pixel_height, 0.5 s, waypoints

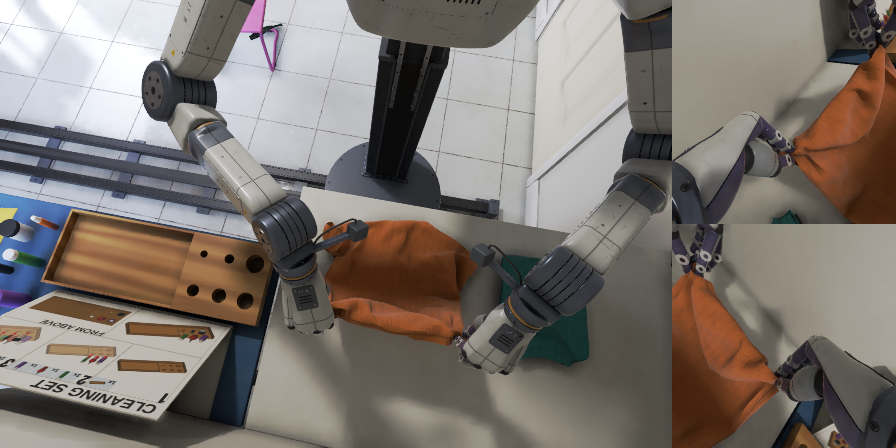R -35 716 64, 7 100 1, 19 0 -98, 0, tips 14 41 124, 22 51 126, 3 51 126, -13 47 122, -28 49 109. L 211 715 13, -6 100 3, 55 0 84, 0, tips 15 -39 125, 22 -52 126, 6 -52 126, -13 -47 121, -28 -49 109. Base. Camera 893, -2 95 30, 100 2 0

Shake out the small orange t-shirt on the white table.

R324305187500499499500t506537480i497477489m502490495r500501500l500501500 L466334188500502501500t505460478i496523489m499512494r500500500l500500500 B500500500
